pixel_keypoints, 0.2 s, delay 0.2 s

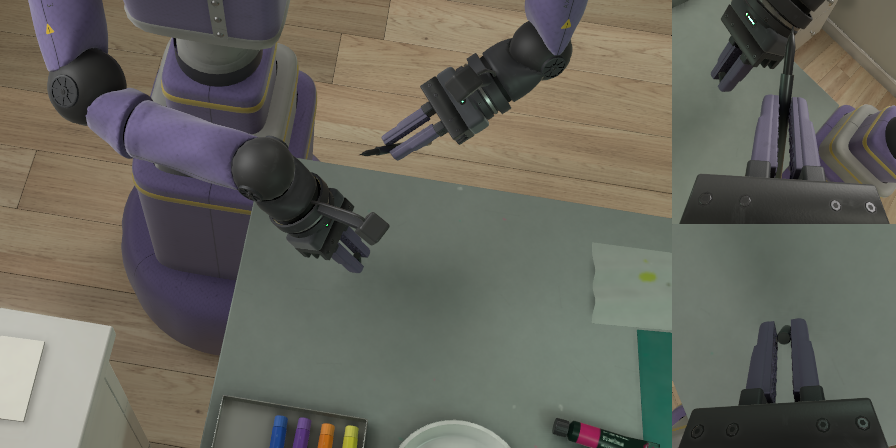R 22 37 1123, 54 52 66, -40 85 -35, 10. L 67 -87 1068, -82 53 21, -49 -84 23, 8. Camera 1076, 5 -44 -90

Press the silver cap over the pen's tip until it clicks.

R422430454509480447502505454 L655286500556367499565389501
